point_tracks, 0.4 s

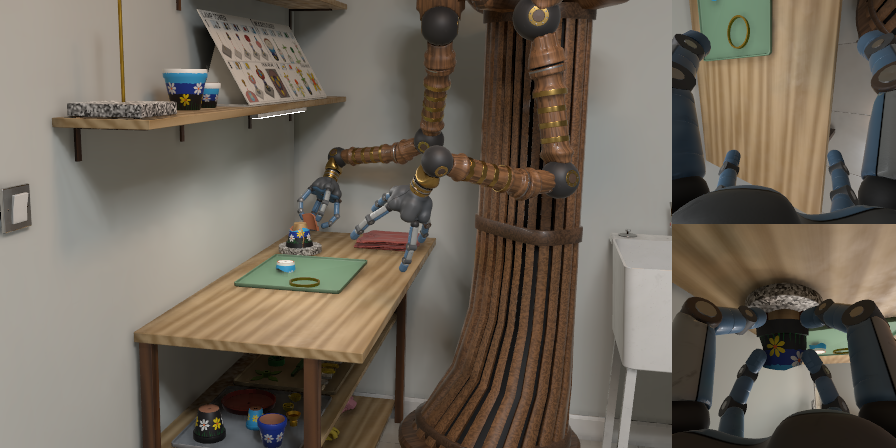R -82 -14 3083, -32 87 -37, 31 -27 -91, 65, tips 0 -41 177, 39 0 177, 4 44 178, -43 -4 178. L 148 34 2245, -39 69 61, 87 5 49, 195, tips 0 110 179, 110 0 179, 0 -110 179, -110 0 179. Base. Camera 1459, 1 -98 -18
0: (323.8, 192.1, 3.127)
1: (310.4, 222.3, 3.122)
2: (316.7, 216.1, 3.044)
3: (0.000, -0.041, 0.177)
4: (0.039, 0.000, 0.177)
5: (0.004, 0.044, 0.178)
6: (-0.043, -0.004, 0.178)
10: (407.9, 204.9, 2.172)
11: (420.3, 236.9, 2.299)
12: (355.2, 233.5, 2.192)
13: (0.000, 0.110, 0.179)
14: (0.110, 0.000, 0.179)
15: (0.000, -0.110, 0.179)
16: (-0.110, 0.000, 0.179)
base: (0.000, 0.000, 0.000)

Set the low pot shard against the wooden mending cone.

0: (322.8, 198.1, 3.126)
1: (309.7, 227.7, 3.111)
2: (315.0, 222.3, 3.047)
3: (0.000, -0.042, 0.178)
5: (0.000, 0.039, 0.177)
6: (-0.039, 0.000, 0.177)
10: (407.9, 204.9, 2.172)
11: (420.3, 236.9, 2.299)
12: (355.3, 233.5, 2.192)
